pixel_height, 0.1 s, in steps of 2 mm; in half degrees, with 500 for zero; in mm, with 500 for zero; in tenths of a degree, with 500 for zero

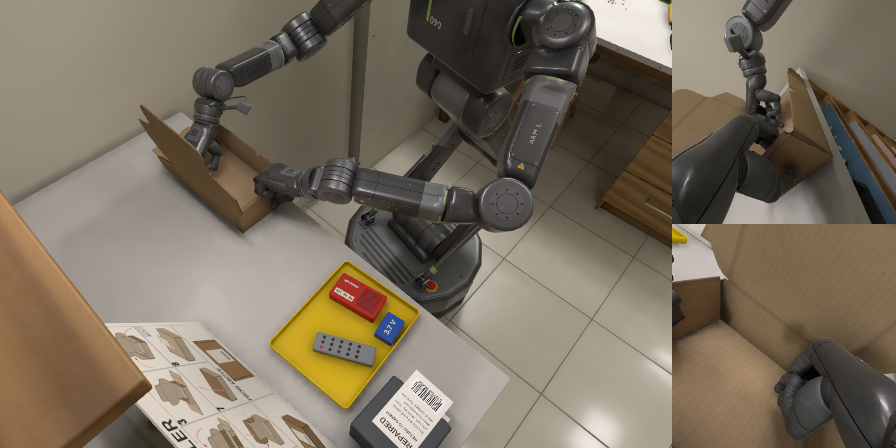R -295 819 718, 9 98 -19, -52 -12 -85, 0, tips 21 44 80, 17 50 125, 6 44 75, -10 40 66, -22 39 60. L -140 796 642, -44 90 -2, 71 33 -63, 12, tips 15 -35 123, 22 -62 124, 4 -63 124, -10 -43 56, -22 -42 51. Base. Camera 1664, 1 81 58, 100 -1 0

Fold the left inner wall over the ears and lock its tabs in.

R210181417502500499500t500500500i497513503m500500500r500500500l500500500 L270199432492500491488t508470487i499513496m501520490r500500500l500500500 B500500500
